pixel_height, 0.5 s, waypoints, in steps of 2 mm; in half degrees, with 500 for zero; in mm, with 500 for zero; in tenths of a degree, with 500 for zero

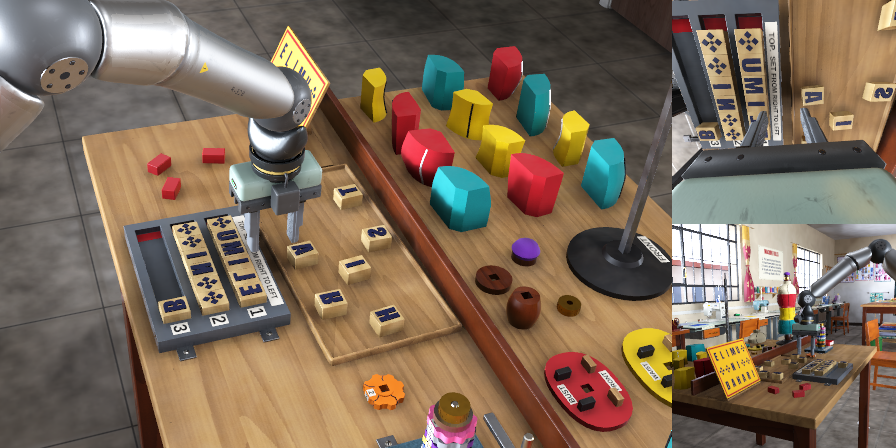R -46 786 964, -3 100 6, 91 0 41, 47. Base. Camera 1643, 3 62 78, 100 -5 0

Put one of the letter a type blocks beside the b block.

R302229421494498497500 B500500500
